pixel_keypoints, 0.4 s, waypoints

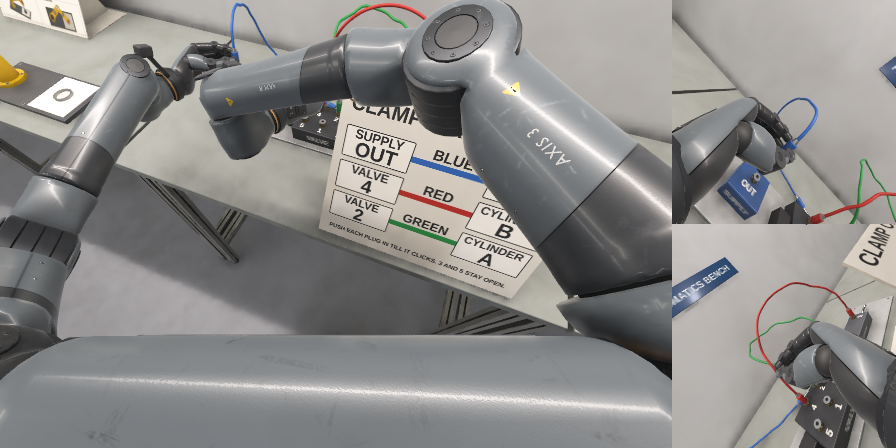R -61 -317 570, -2 -79 61, 100 -2 1, 0, tips 16 46 122, 24 54 124, 6 49 123, -13 41 58. L -245 -388 641, 94 -22 27, 33 82 -48, 9, tips 18 -34 123, 25 -61 124, 6 -58 123, -14 -43 57. Base. Head 0 62. Camera 559, 0 -47 -88

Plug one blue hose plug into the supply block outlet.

R466317498t503518491i499491496m500494496r500502500 L340257503397256506395250499t502476490i499514495m500509495r500501501 B500500500
